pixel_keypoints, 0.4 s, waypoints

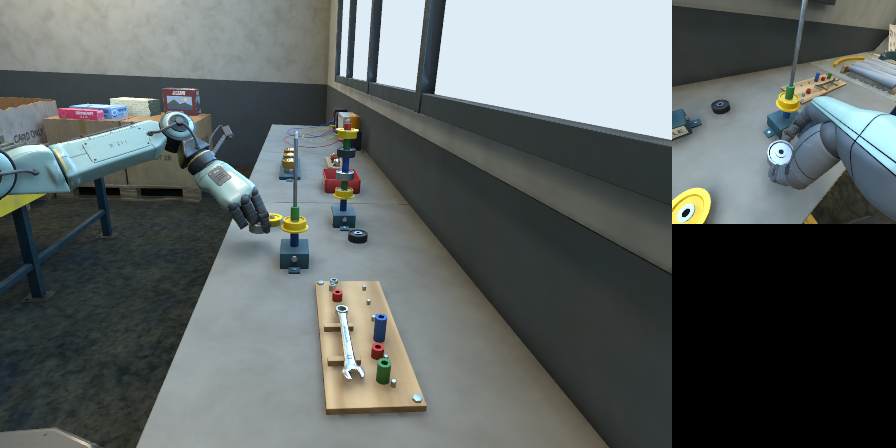R -176 -2 942, 32 73 60, 64 30 -71, 25, tips 19 24 149, 20 84 150, 8 52 78, -13 49 71. Camera 394, 5 -94 -35

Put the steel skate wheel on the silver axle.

R400369452422436455430440466t501518497i502483496m500501498r500503497
